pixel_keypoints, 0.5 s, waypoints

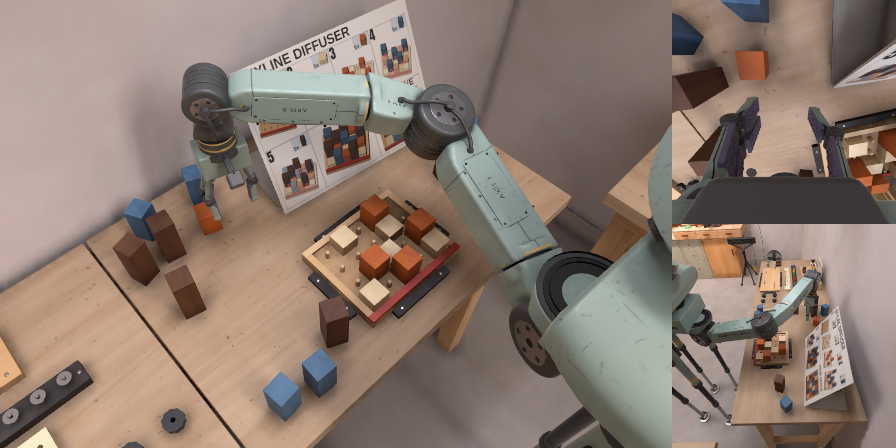R -191 -46 985, 1 59 80, 89 -37 26, 62. Base. Camera 1749, 0 -59 -81

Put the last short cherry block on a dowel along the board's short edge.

R352394536345471533386448533 B500500500
